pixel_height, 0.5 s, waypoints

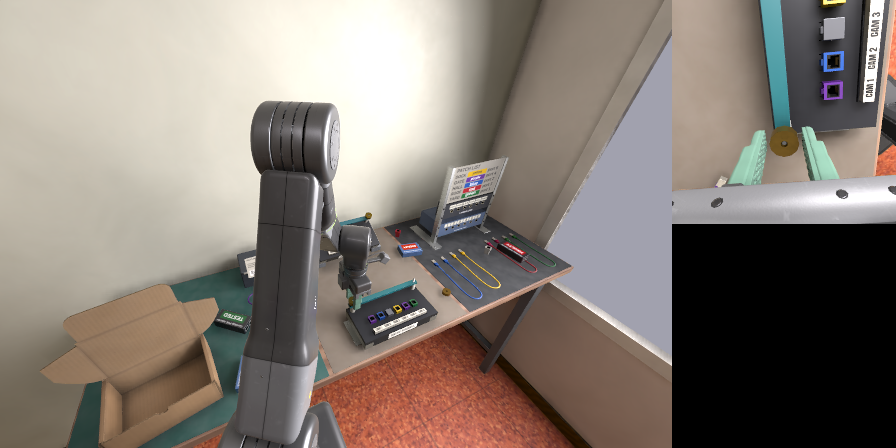R 51 647 531, 0 100 0, 40 0 -91, 35. Base. Camera 731, 0 57 82, 100 0 0

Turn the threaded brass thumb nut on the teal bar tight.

R352299083500422500465 B500500500
